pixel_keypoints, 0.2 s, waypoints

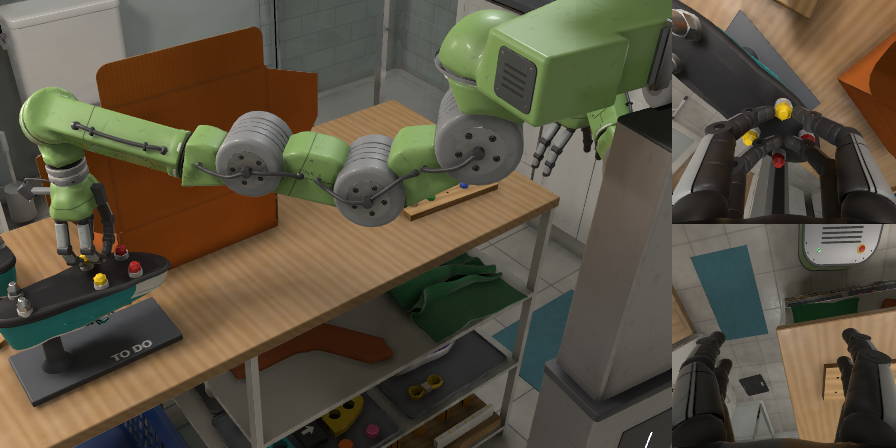R 508 -143 1678, -1 81 59, -88 27 -38, 126, tips 18 -74 147, 18 74 147, -18 74 147, -18 -74 147. L -400 48 1265, 6 81 58, 15 -58 80, 18, tips 18 16 146, 18 -18 146, -18 -8 143, -18 8 143. Base. Camera 982, 1 -81 -59

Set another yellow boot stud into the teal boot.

R740328500754390500703413500 L240448501258524505261547503t500503500i500498500m500495501r500505501 B500500500
